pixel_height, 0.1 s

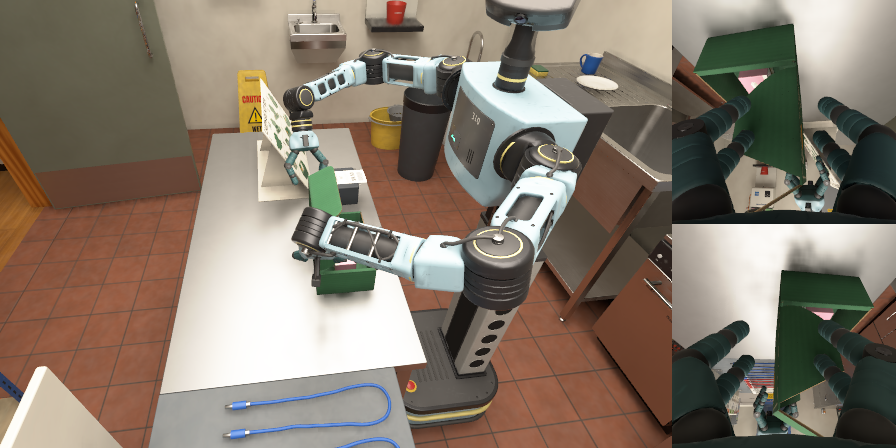R -67 647 929, 12 87 -49, 97 0 23, 60, tips 19 -38 131, 19 38 131, -19 38 131, -19 -38 131. L -20 650 637, 4 82 57, -100 1 5, 58, tips 18 38 131, 19 -37 131, -19 -37 131, -19 37 132. Base. Camera 834, 2 66 75, 100 -2 0

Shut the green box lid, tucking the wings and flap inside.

R313184185487491497500t500500500i500500501m500500500r500500500 L328246178504504510501t500500500i500500500m500500500r500500500 B500500500
